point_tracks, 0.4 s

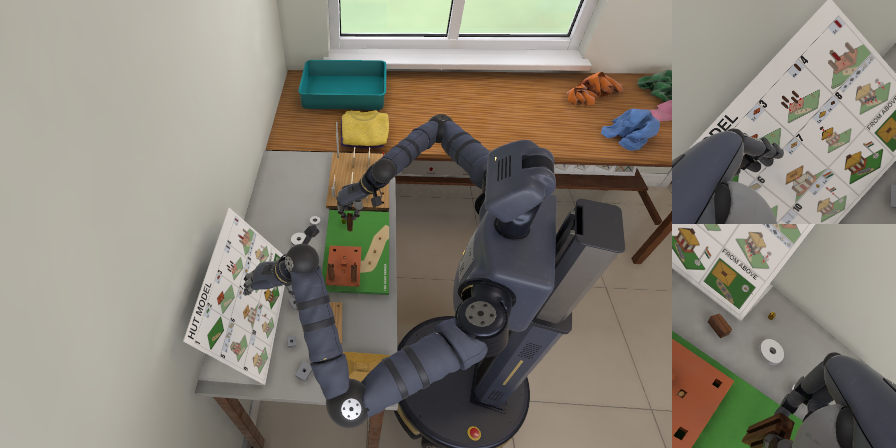R 44 -24 1399, 4 64 77, -100 -4 8, 6, tips 15 31 124, 16 59 125, 6 45 63, -10 43 56, -22 42 51. L -159 168 1097, 4 64 77, 94 23 -24, 96, tips 15 12 123, 21 -106 124, 4 -106 125, -13 -107 122, -28 -104 102. Base. Camera 1187, -4 -64 -77
0: (347.7, 190.2, 1.307)
1: (352.2, 215.8, 1.398)
2: (344.5, 215.5, 1.400)
3: (0.015, 0.031, 0.124)
4: (0.016, 0.059, 0.125)
5: (0.006, 0.045, 0.063)
6: (-0.010, 0.043, 0.056)
7: (-0.022, 0.042, 0.051)
10: (266.0, 261.4, 1.004)
11: (294.1, 294.0, 1.083)
12: (253.4, 281.9, 1.110)
13: (0.015, 0.012, 0.123)
14: (0.021, -0.106, 0.124)
15: (0.004, -0.106, 0.125)
16: (-0.013, -0.107, 0.122)
17: (-0.028, -0.104, 0.102)
base: (0.000, 0.000, 0.000)

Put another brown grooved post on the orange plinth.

0: (332.3, 207.6, 1.280)
1: (336.9, 232.5, 1.371)
2: (330.7, 232.2, 1.373)
3: (0.016, 0.045, 0.120)
4: (0.018, 0.045, 0.120)
6: (-0.011, 0.042, 0.056)
10: (266.0, 261.6, 1.004)
11: (294.2, 294.1, 1.082)
12: (253.5, 281.9, 1.110)
